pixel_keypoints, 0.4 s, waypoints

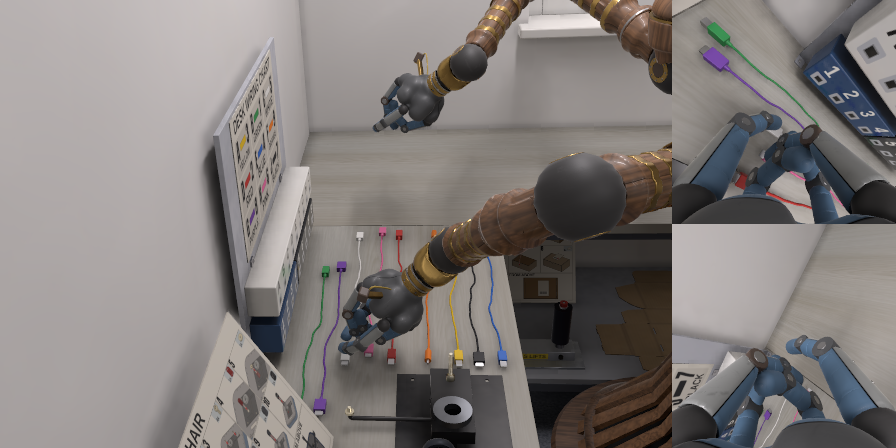R 115 -246 1897, -64 39 66, 59 80 9, 0, tips 0 21 144, 17 0 179, 0 -22 112, -17 0 179. L 22 220 1473, -64 62 45, -75 -62 -23, 0, tips 0 -20 143, 18 0 179, 0 22 111, -18 0 179. Base. Camera 962, -6 -87 -49

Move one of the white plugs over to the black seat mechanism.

R580313500t500513478i500500500m500497502r500500500 L549633480507668497514680494t500487478i500500500m500503502r500500500 B500500500
